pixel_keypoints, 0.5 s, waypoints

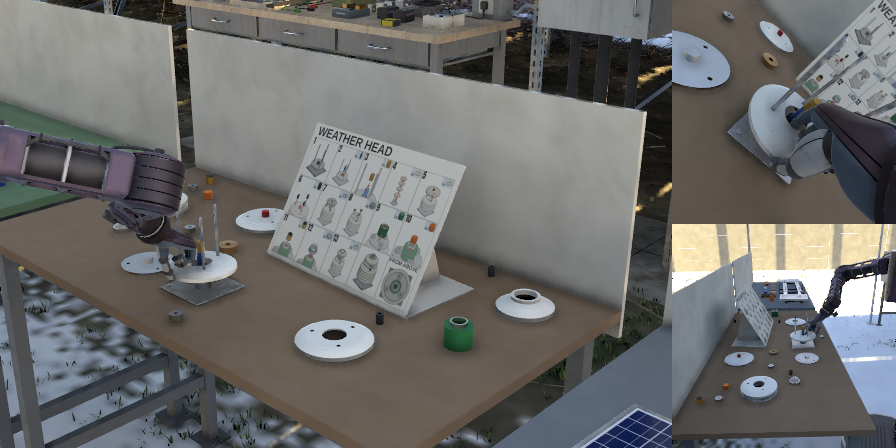R -307 97 1789, 0 92 38, 66 -29 70, 18, tips 13 31 104, 13 87 104, 5 36 62, -9 34 56, -18 33 50. Base. Camera 791, -1 -93 -36

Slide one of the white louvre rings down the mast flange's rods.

R336488500331581499350569502t501492500i500500499m500500500r500500500l500500500 B500500500
